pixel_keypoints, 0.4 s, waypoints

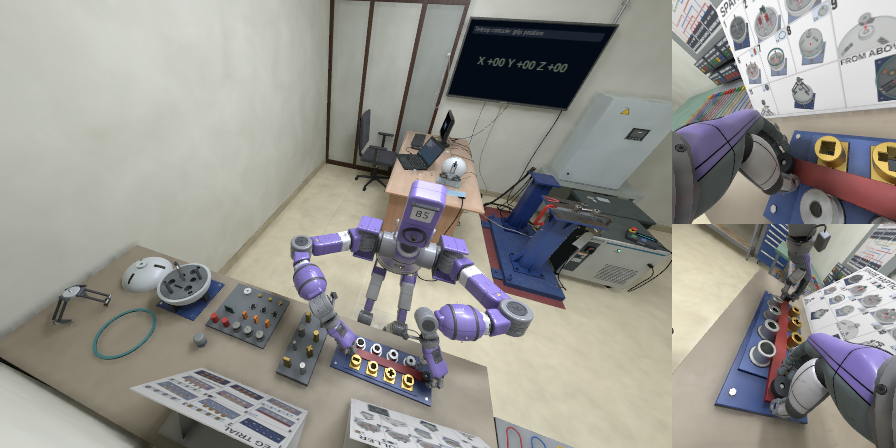R 31 468 934, -6 77 63, 83 39 -41, 34, tips 14 22 125, 23 71 125, 6 71 125, -10 41 66. L 322 544 867, -7 77 63, -42 -60 68, 34, tips 16 -22 125, 24 -71 126, 7 -71 125, -10 -40 66. Base. Camera 1000, 6 -77 -63

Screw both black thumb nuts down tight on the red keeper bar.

R510656500503678487511679513t501505500i500495500m500493500r500500499 L598703501584720485592726516t499489499i499506499m500501500r500501500 B500500500
